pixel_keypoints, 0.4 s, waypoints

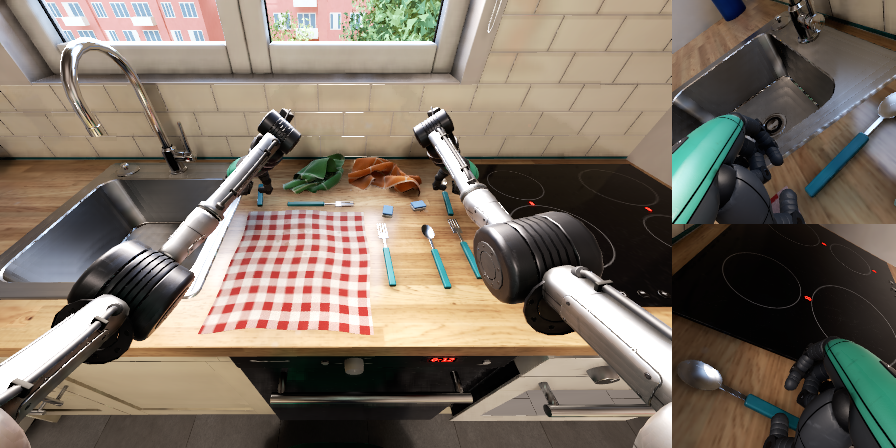R 308 -87 687, 1 57 82, 99 11 -9, 14, tips 17 27 107, 17 67 107, 6 43 74, -10 40 66, -21 39 59. L -209 -79 649, -1 60 80, 99 12 -7, 14, tips 17 -26 106, 18 -67 107, 6 -43 74, -9 -41 66, -22 -39 60. Base. Head 0 39. Camera 590, 0 -73 -69

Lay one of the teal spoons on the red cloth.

R627416535604463530613464532t500501499i500500500m500500500r500500500l499500500 L404395500425453499410451500t500500500i500500500m500500500r500500500l500500500 E501500
